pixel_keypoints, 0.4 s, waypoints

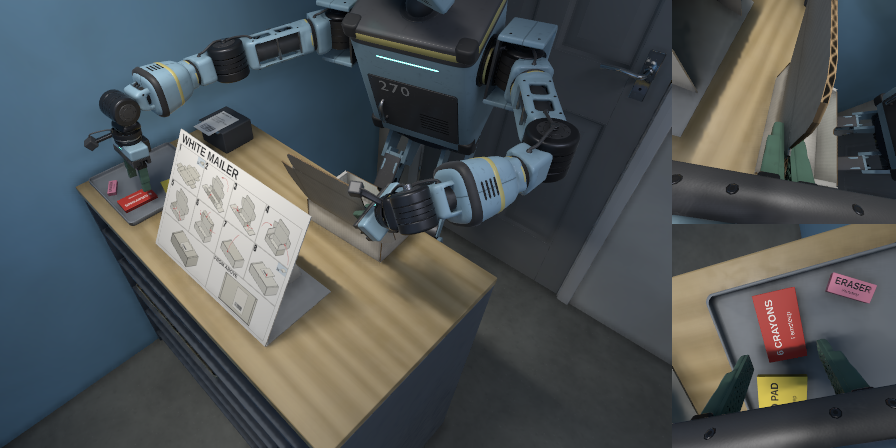R -525 -119 1221, -7 75 66, -69 -51 52, 70. L 54 -23 968, -38 0 93, 61 -75 25, 3. Base. Camera 836, -2 -71 -71

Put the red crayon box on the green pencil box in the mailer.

R299395526317463525301440524 L552480500526478499522486500 B500500500
